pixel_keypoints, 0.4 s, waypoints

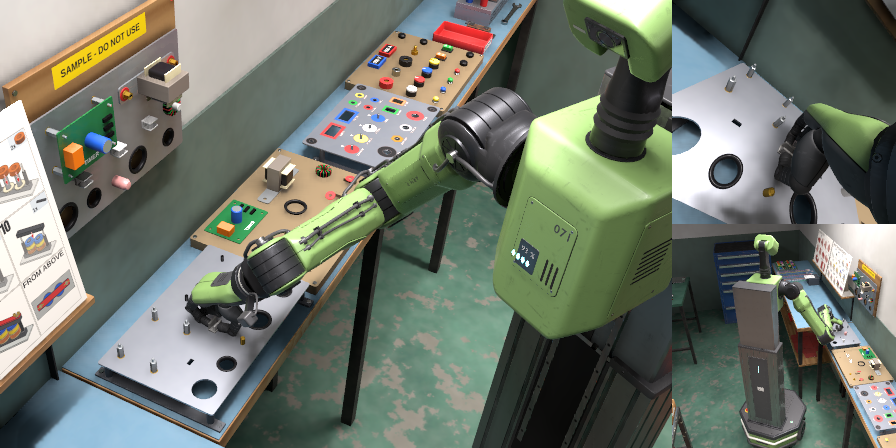R -198 174 1339, -5 71 70, -90 -34 28, 2, tips 17 35 104, 18 61 107, 7 45 63, -10 43 56. Base. Camera 1011, 8 -77 -63

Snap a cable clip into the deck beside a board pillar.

R376583501384657502376650501t504523486i506473482m500500500r500500500 B500500501
